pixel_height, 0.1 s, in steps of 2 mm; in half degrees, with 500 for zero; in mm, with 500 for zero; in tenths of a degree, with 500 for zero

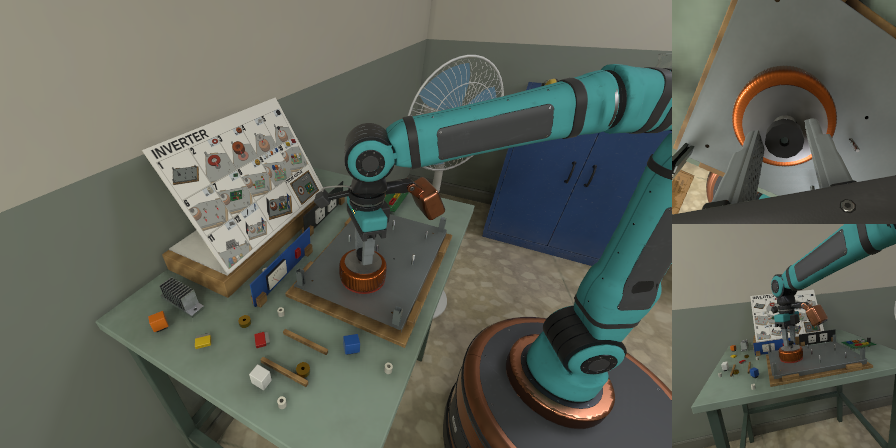R 54 458 543, 0 100 0, -24 0 97, 38. Base. Camera 1385, -1 58 82, 100 1 0

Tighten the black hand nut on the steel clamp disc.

R363251464500459499500 B500500500
